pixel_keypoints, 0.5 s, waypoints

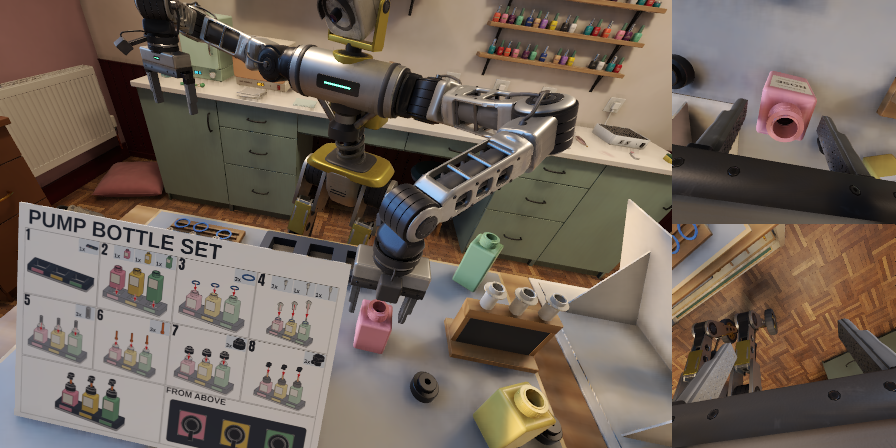R -410 -309 774, -11 78 62, -88 -36 30, 110. L 72 148 524, -11 78 62, 98 20 -7, 76. Base. Camera 533, 11 -78 -62

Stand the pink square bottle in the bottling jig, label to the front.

R329240500 L553566526565645522512627522 B500500500
